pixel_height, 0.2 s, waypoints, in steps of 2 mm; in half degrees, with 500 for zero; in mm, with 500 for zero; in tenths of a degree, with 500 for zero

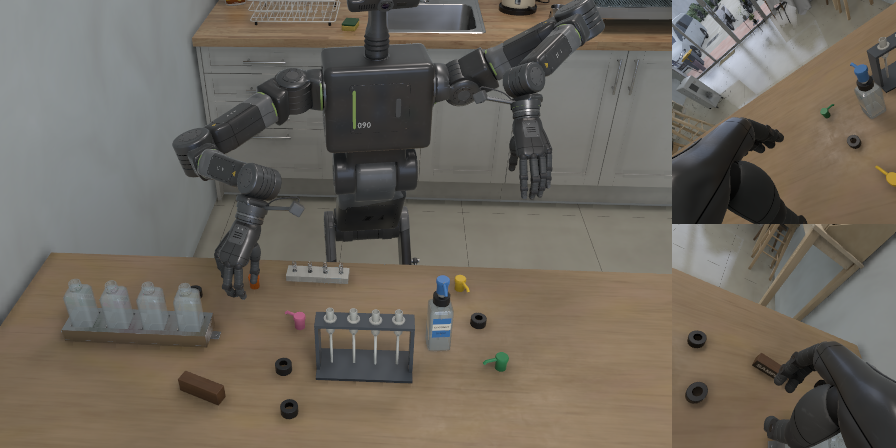R -211 942 1121, 1 100 0, -48 0 -88, 35, tips 15 22 125, 24 72 126, 6 72 125, -10 40 66, -21 39 60. L 397 827 1338, 0 100 0, -8 0 100, 96, tips 15 12 123, 21 -106 124, 4 -106 125, -13 -107 122, -28 -104 102. Base. Camera 2014, -1 57 82, 100 2 0

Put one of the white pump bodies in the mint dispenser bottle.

R275288537500502500501t500500500i500500500m500499500r500500499l499500500 L519179593 B500500500
